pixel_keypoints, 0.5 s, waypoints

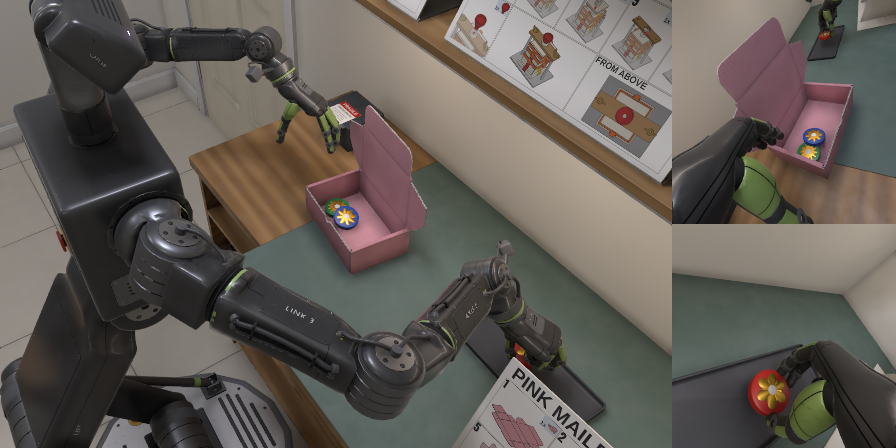R 343 237 1219, 1 69 72, 95 23 -23, 40, tips 13 18 124, 24 77 126, 6 70 123, -10 41 59, -22 41 53. L -64 -175 1480, -6 85 53, -96 -19 19, 96, tips 15 11 123, 21 -104 124, 4 -105 126, -13 -106 122, -28 -104 103. Base. Camera 1893, -1 -70 -72

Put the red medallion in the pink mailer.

R648572531626633525651637532t505525494i497477495m500496499r500500498l500501498 L472299501444371501495385501t500500500i500499500m500500500l500499500 B500500500
